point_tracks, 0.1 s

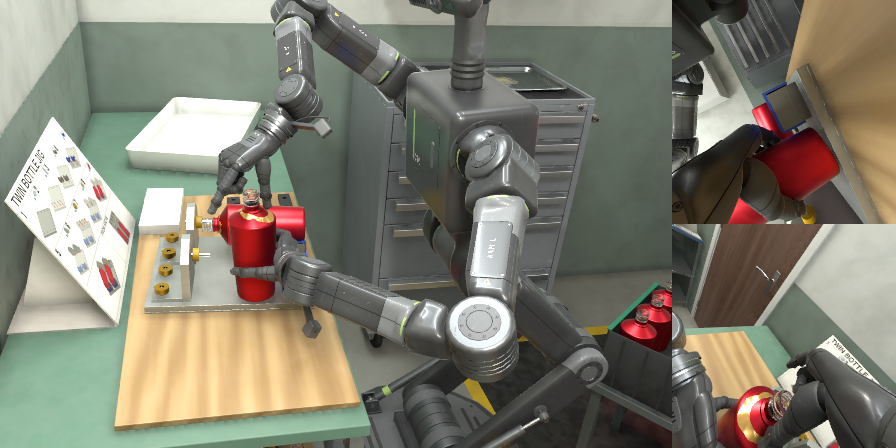R -173 -33 1214, -19 93 33, -73 8 -67, 74, tips 15 -14 122, 16 105 124, 6 44 74, -10 41 66, -22 39 59. L -160 72 1291, -86 0 51, -48 35 -81, 67, tips 15 -1 124, 20 -83 126, 4 -83 125, -13 -83 121, -28 -88 109. Base. Camera 762, 5 -89 -46
0: (249.2, 140.6, 1.175)
1: (260.1, 203.2, 1.246)
2: (216.8, 206.7, 1.183)
3: (0.015, -0.014, 0.122)
4: (0.016, 0.105, 0.124)
5: (0.006, 0.044, 0.074)
6: (-0.010, 0.041, 0.066)
7: (-0.022, 0.039, 0.059)
10: (303.5, 262.2, 1.229)
11: (237.6, 269.8, 1.256)
12: (264.1, 251.9, 1.326)
13: (0.015, -0.001, 0.124)
14: (0.020, -0.083, 0.126)
15: (0.004, -0.083, 0.125)
16: (-0.013, -0.083, 0.121)
17: (-0.028, -0.088, 0.109)
base: (0.000, 0.000, 0.000)

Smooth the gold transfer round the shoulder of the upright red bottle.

0: (248.5, 138.0, 1.175)
1: (258.6, 200.9, 1.245)
2: (216.6, 204.0, 1.183)
3: (0.015, -0.012, 0.123)
7: (-0.021, 0.039, 0.059)
10: (303.4, 262.9, 1.230)
11: (240.1, 269.8, 1.263)
12: (262.2, 254.6, 1.321)
13: (0.014, -0.062, 0.107)
14: (0.020, -0.049, 0.118)
15: (0.005, -0.061, 0.119)
16: (-0.012, -0.072, 0.120)
17: (-0.027, -0.078, 0.111)
